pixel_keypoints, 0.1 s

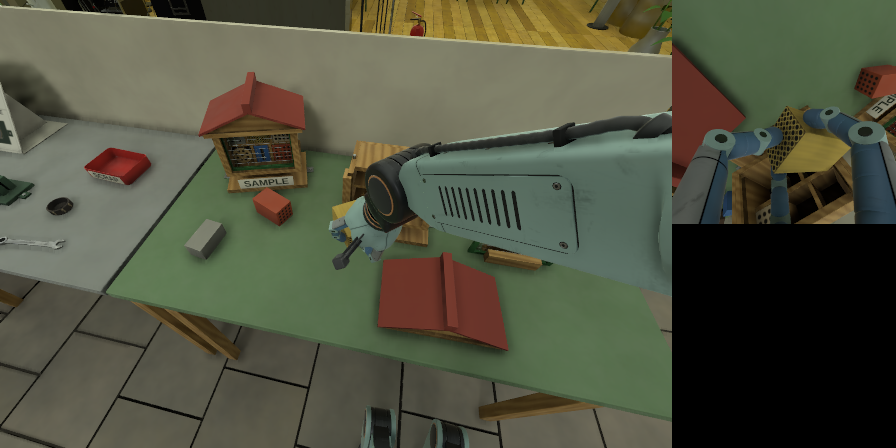R 49 27 553, -13 29 95, -34 -91 24, 37, tips 0 -10 141, 33 11 145, -32 11 145. Base. Camera 600, 0 -62 -79

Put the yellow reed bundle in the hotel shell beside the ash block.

R545492478534533488531502484t500508496i464491483m536491483 B500500500
